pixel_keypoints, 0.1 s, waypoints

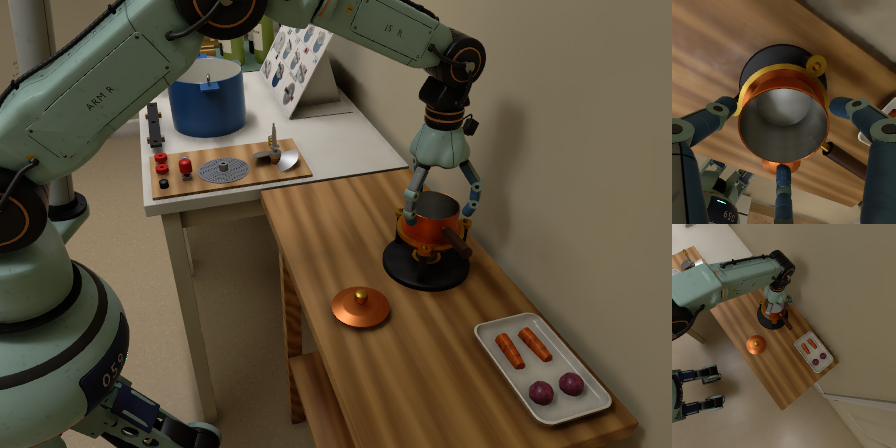R 165 -34 921, -1 83 56, 29 54 -79, 101, tips 0 -60 147, 50 29 146, -50 29 146. Camera 626, 1 -82 -57

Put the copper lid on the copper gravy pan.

R594365467571437473603494465t500501500i501500500m499500500
